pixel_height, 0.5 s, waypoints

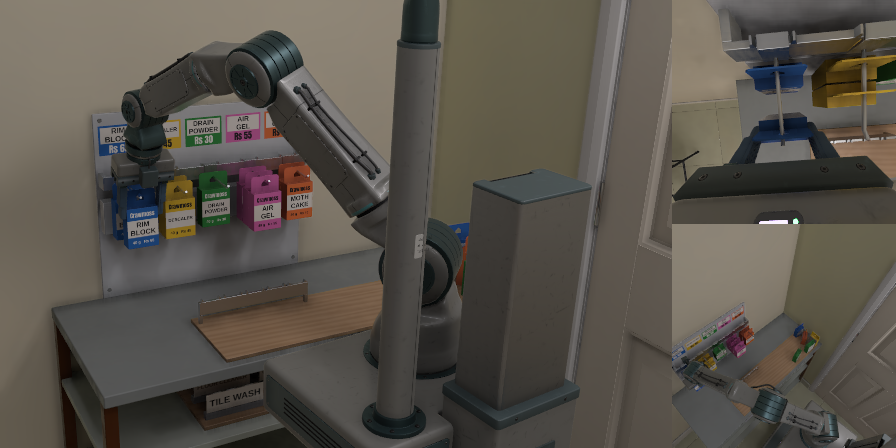R -365 580 1627, -13 97 22, 87 0 50, 63. Base. Camera 818, 1 34 94, 100 -3 0

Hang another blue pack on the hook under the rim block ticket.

R134205234500500500498 B500500500
